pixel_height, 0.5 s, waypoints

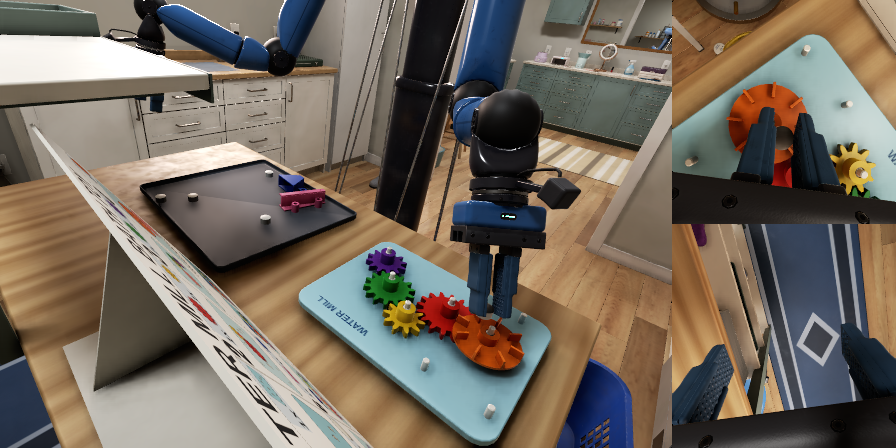R -481 256 990, -17 98 -7, -70 -7 71, 94. L 215 288 322, 0 86 -51, -100 -1 0, 19. Camera 377, 5 51 86, 100 -9 0

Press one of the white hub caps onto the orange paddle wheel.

R147100121 L501312086499496500481
